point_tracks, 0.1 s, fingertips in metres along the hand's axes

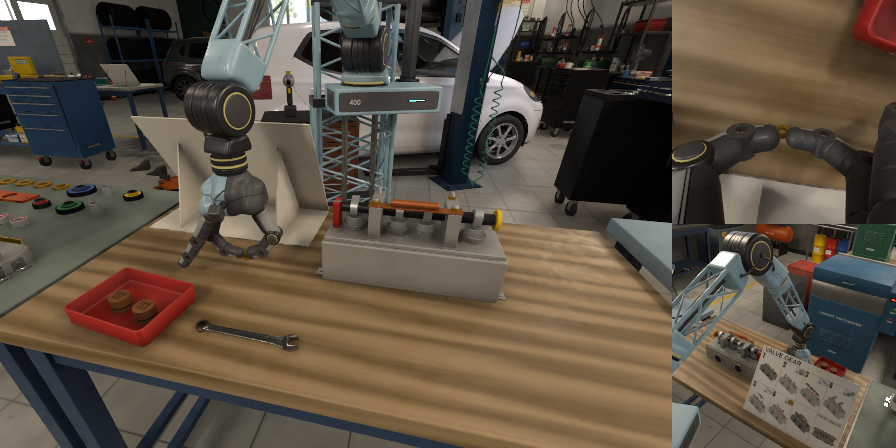R -181 62 648, 1 88 47, -100 -3 8, 5, tips 0 -17 159, 30 110 169, 0 12 161, -30 113 167. Base. Camera 394, 0 -88 -47
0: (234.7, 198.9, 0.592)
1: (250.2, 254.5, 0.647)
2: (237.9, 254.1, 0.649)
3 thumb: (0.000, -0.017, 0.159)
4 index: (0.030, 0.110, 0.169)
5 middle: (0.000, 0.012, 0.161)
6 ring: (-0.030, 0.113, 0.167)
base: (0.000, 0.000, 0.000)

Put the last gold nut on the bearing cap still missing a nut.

0: (235.0, 189.2, 0.584)
1: (249.5, 246.3, 0.639)
2: (239.5, 246.0, 0.640)
3 thumb: (0.000, -0.007, 0.153)
4 index: (0.030, 0.115, 0.165)
5 middle: (0.000, -0.003, 0.152)
6 ring: (-0.030, 0.115, 0.166)
